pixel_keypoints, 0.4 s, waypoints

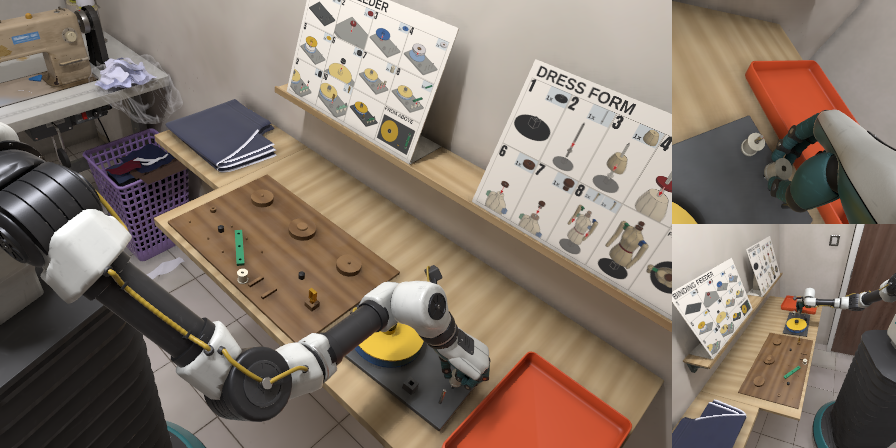R 230 285 1011, -7 73 68, 98 19 -11, 16, tips 15 31 124, 24 61 125, 7 62 125, -10 42 59, -22 40 54. Base. Camera 919, 8 -75 -66

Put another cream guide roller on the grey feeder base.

R632677515612730513622733515t500503500i500498499m500498499r500500500l500499500 B500500500
